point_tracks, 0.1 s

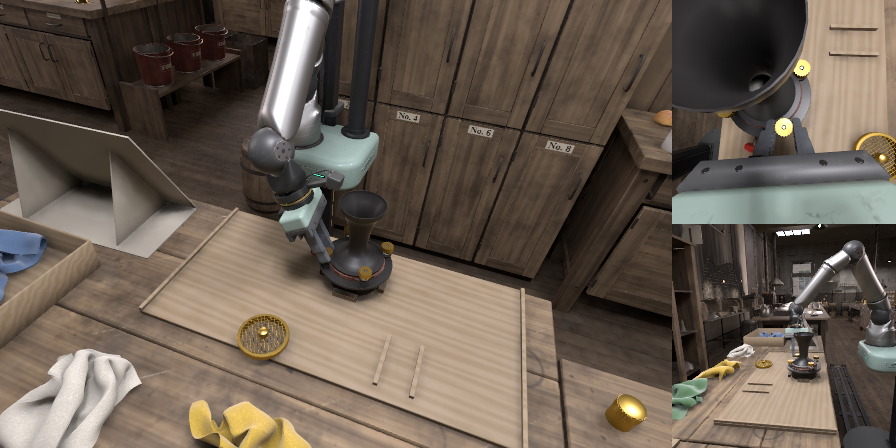R -20 52 769, 39 78 49, -21 60 -77, 24. Camera 610, 6 -78 -62
0: (297.5, 200.0, 0.710)
1: (327.1, 242.9, 0.786)
2: (321.9, 257.5, 0.752)

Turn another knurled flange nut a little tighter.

0: (297.5, 199.4, 0.709)
1: (327.8, 240.9, 0.789)
2: (321.1, 258.8, 0.747)
